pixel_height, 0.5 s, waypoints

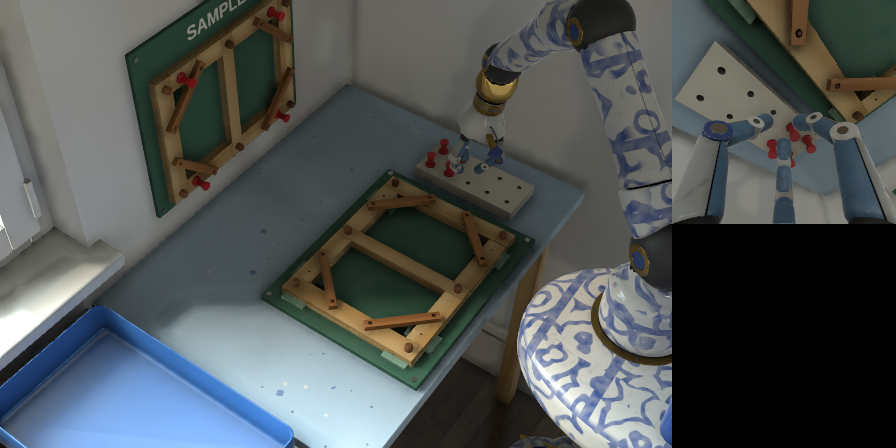R 257 1280 1381, -15 99 2, -92 -15 35, 26, tips 0 -23 145, 17 10 145, -18 10 145. Base. Camera 1352, 0 72 69, 100 0 0

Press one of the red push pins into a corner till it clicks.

R464141062494534483503t500500501i502501501m498501501 B500500500
